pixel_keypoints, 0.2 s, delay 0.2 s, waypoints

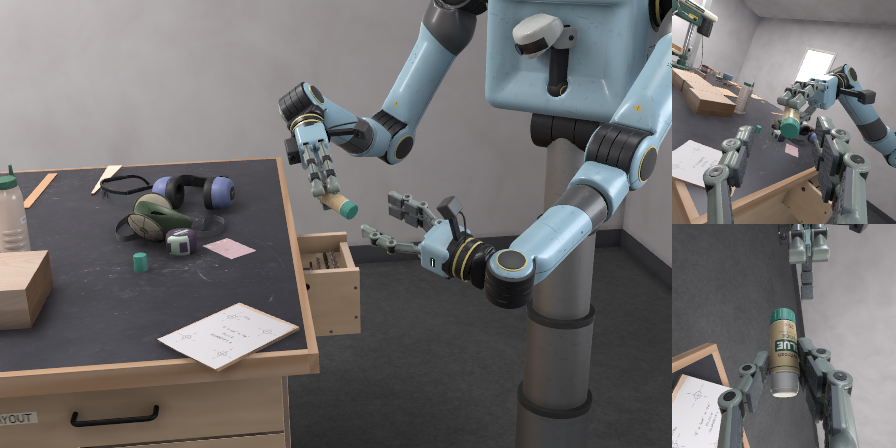R -15 -45 1414, 21 74 -64, -9 -63 -77, 26. L 69 -10 1329, -78 -38 50, 63 -58 52, 59. Camera 685, -2 -94 -34

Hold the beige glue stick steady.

R481393476502465461501452476 L607535500558468500528511500
